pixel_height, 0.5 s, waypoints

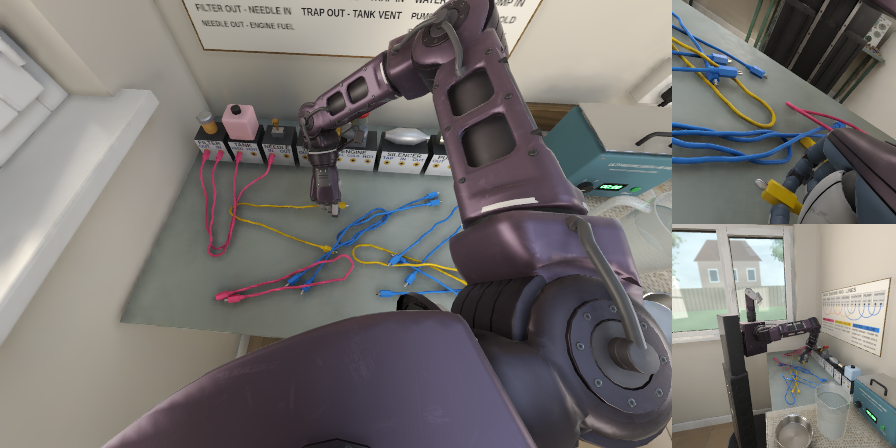R 5 498 307, 20 98 -2, -9 0 -100, 2, tips 15 29 90, 15 49 90, 5 38 52, -8 35 47, -18 35 43. Base. Head -19 62. Camera 520, 0 88 47, 100 0 0

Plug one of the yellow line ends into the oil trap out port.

R337201049500500500498t501509495i501492496m500500500r499501499l500500500 B500500500 E501500
